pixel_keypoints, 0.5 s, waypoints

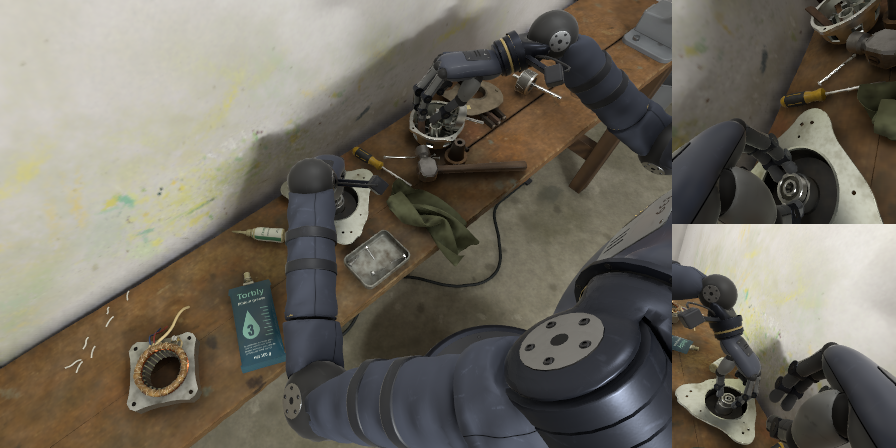R 164 -192 797, -43 64 64, -90 -28 -33, 10, tips 15 34 125, 24 60 126, 7 59 126, -10 40 66, -22 39 60. L -2 -56 911, 5 50 86, -10 86 -49, 25, tips 14 -26 124, 24 -65 126, 6 -65 125, -10 -43 56, -22 -41 51. Base. Camera 783, -3 -53 -85

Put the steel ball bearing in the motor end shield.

R634246500600341501584330499t500499500i499500500m500500500r500500500l500500500 L495402501497468505499449497t502486497i498509498m500505498r500500500l501501500 B500500500
